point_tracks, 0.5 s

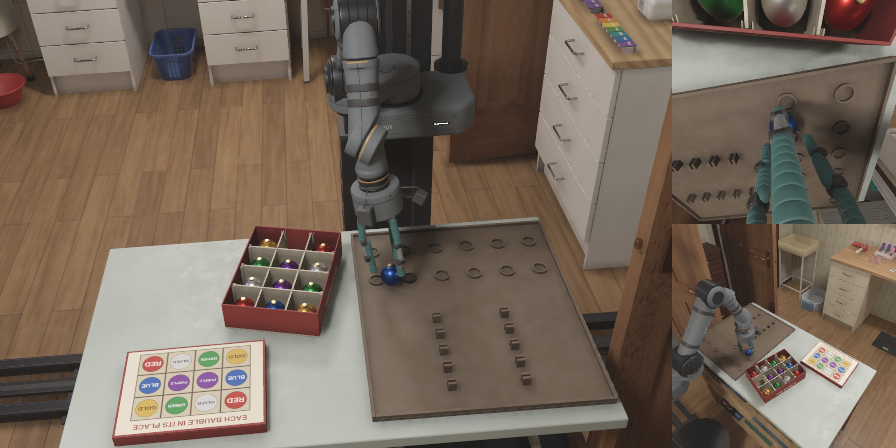R 115 84 1690, 19 83 53, -57 -35 75, 58. Base. Camera 1164, -4 -79 -61
0: (379.9, 215.7, 1.627)
1: (400.3, 269.4, 1.661)
2: (377.7, 255.4, 1.719)
base: (0.000, 0.000, 0.000)

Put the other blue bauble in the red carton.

0: (378.2, 213.4, 1.629)
1: (399.2, 267.6, 1.659)
2: (376.8, 254.5, 1.719)
